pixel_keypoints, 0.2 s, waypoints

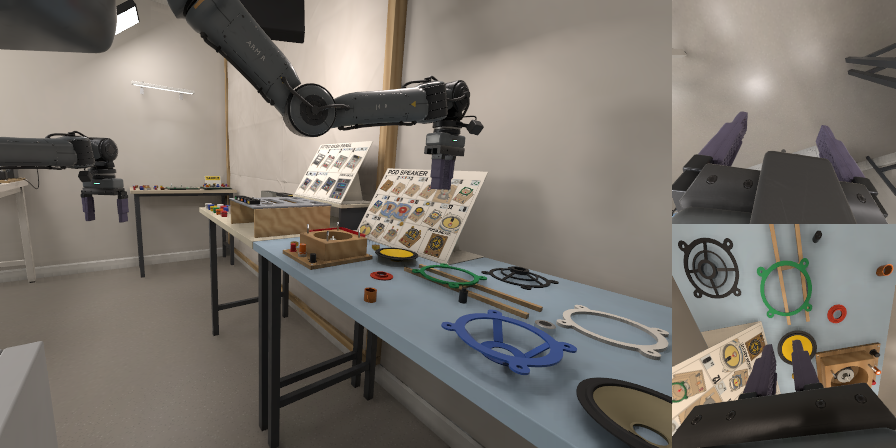R 266 -99 772, -5 98 17, -83 6 -56, 24. L -720 -20 958, -4 98 18, 100 4 0, 94. Camera 1055, 4 -98 -18

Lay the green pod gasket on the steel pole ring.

R627355476626430477616430476 L268432500290490500254488500
